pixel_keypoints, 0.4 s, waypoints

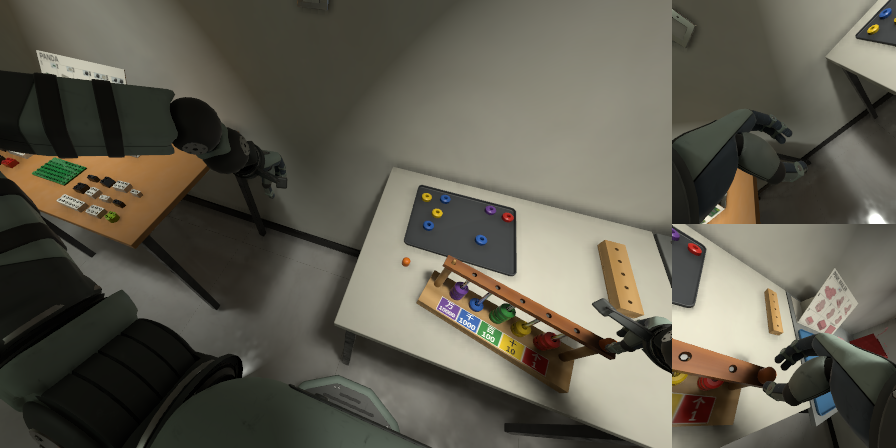R 500 208 481, 0 58 82, 90 -36 26, 28, tips 13 20 104, 20 60 105, 5 60 105, -9 34 56. L -137 -87 618, 0 57 82, -22 80 -56, 38, tips 13 -14 104, 20 -64 106, 5 -65 105, -8 -34 55. Base. Head 21 54. Camera 693, 0 -58 -81

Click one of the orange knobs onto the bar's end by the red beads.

R841651536767685532781669527t500505500i500495500m500495500r500500500 L428377500433458497444427503t500500500m500500500r500501499 B500500500 E499500
